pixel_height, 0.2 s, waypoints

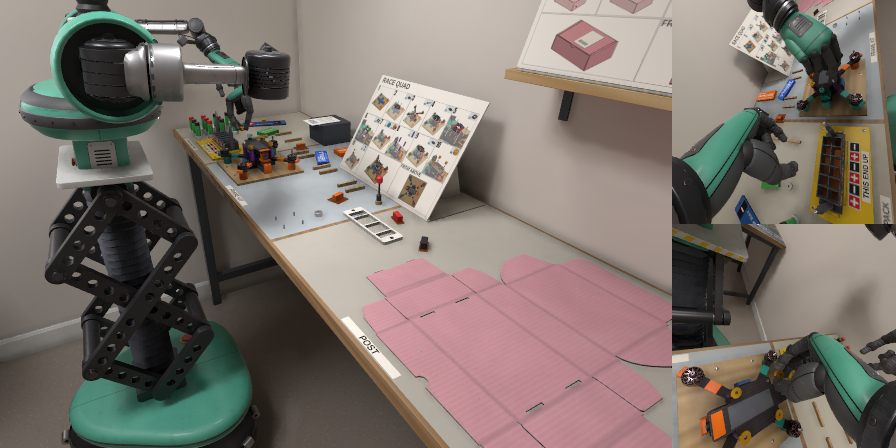R -285 362 1316, 0 100 0, -97 0 26, 6, tips 16 34 124, 24 57 125, 6 55 125, -10 42 56, -22 42 51. L -362 309 1522, 1 100 0, -92 1 39, 21, tips 15 -22 125, 16 -72 125, 6 -44 75, -10 -40 66, -21 -39 60. Base. Camera 494, 0 47 88, 100 1 0

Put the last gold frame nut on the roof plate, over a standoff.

R242130115501500500494t501511497i498495498m500495497r500500500l501500500 L228092185500500500499t500500500i500501500m499500501r500500500l500500500 B500500500
